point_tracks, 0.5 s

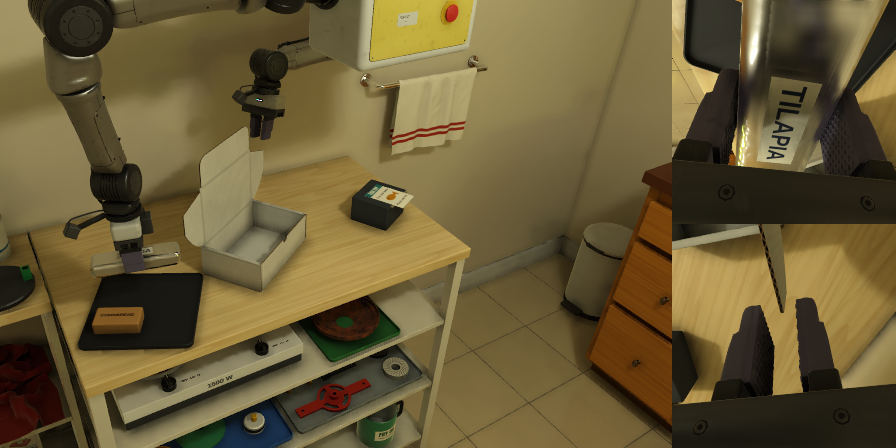R -192 -231 1554, -15 94 31, -92 -25 29, 19. L -409 67 1236, 1 84 54, -28 -52 81, 54. Base. Camera 912, 5 -84 -55
0: (265.2, 85.0, 1.517)
1: (266.4, 134.0, 1.548)
2: (252.9, 130.9, 1.559)
10: (121.5, 205.1, 1.171)
11: (133.1, 245.8, 1.266)
12: (133.6, 266.3, 1.206)
base: (0.000, 0.000, 0.000)

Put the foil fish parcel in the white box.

10: (168.1, 210.1, 1.156)
11: (174.0, 252.1, 1.247)
12: (184.0, 270.5, 1.194)
